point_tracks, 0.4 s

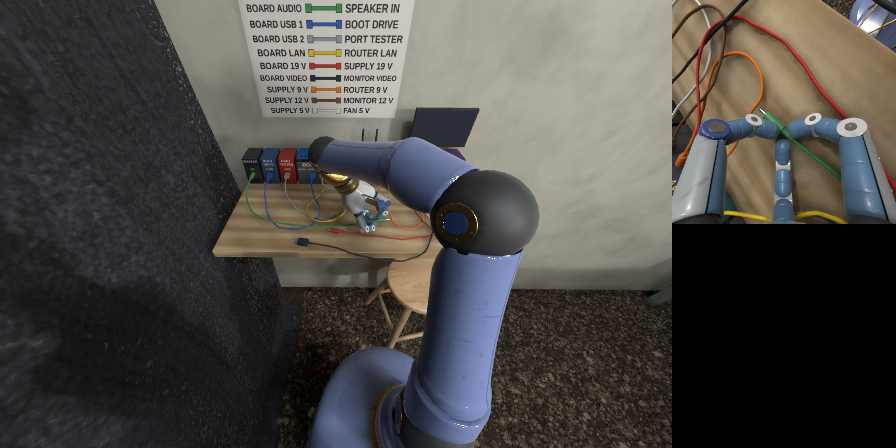R 112 -10 637, 54 55 64, -83 47 29, 14, tips 0 -15 132, 13 6 132, -14 7 132. Base. Head 0 44. Camera 440, 0 -72 -69
0: (354.1, 192.9, 0.561)
1: (379.8, 216.7, 0.633)
2: (369.3, 222.4, 0.642)
3: (0.000, -0.015, 0.132)
4: (0.013, 0.006, 0.132)
5: (-0.014, 0.007, 0.132)
base: (0.000, 0.000, 0.000)
head: (-0.001, 0.767)

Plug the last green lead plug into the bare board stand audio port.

0: (356.0, 194.0, 0.565)
1: (380.0, 218.2, 0.638)
2: (372.2, 222.5, 0.645)
3: (0.000, -0.016, 0.133)
4: (0.006, 0.004, 0.132)
5: (-0.008, 0.004, 0.132)
